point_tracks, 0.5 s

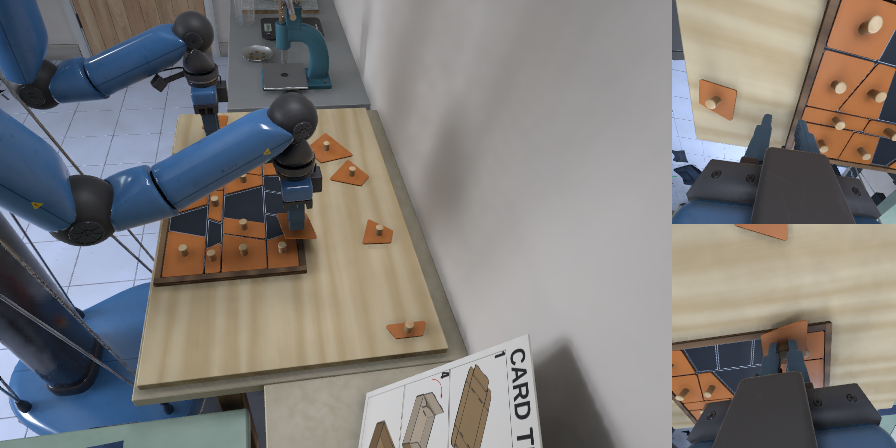R -76 -9 811, -5 67 74, 19 73 -65, 14. L -284 -217 989, -5 68 73, 19 73 -66, 35. Base. Camera 682, 6 -67 -74
0: (293.4, 169.8, 0.722)
1: (293.6, 211.7, 0.822)
2: (295.9, 224.8, 0.800)
10: (202.3, 81.0, 0.901)
11: (211.6, 135.9, 0.971)
12: (211.7, 122.1, 1.007)
base: (0.000, 0.000, 0.000)

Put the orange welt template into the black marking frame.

0: (273.6, 139.1, 0.780)
1: (277.2, 184.0, 0.876)
2: (276.3, 190.8, 0.863)
10: (204.1, 59.1, 0.970)
11: (205.6, 110.9, 1.042)
12: (218.9, 100.1, 1.076)
